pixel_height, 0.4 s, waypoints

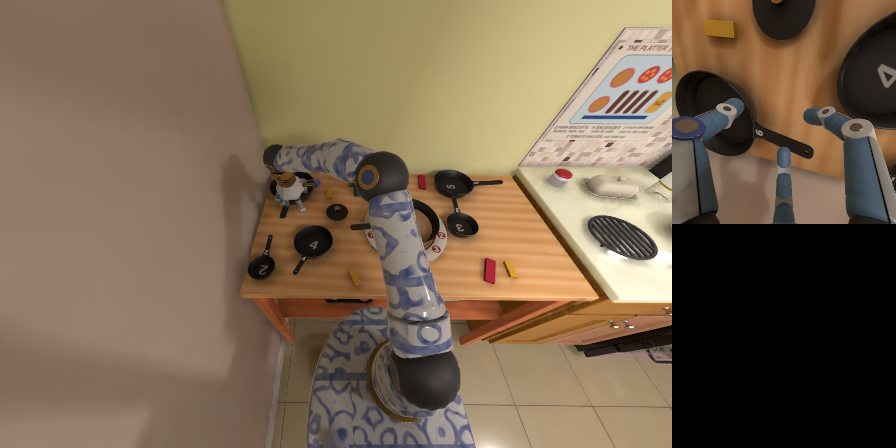R -145 607 581, 5 96 27, -45 26 -85, 70, tips 0 -58 146, 30 17 146, -33 19 147. Base. Head 0 52. Camera 707, 0 78 62, 100 0 0

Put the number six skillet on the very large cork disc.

R285195073504453490499t500500501i500500500m500500500 B500500500
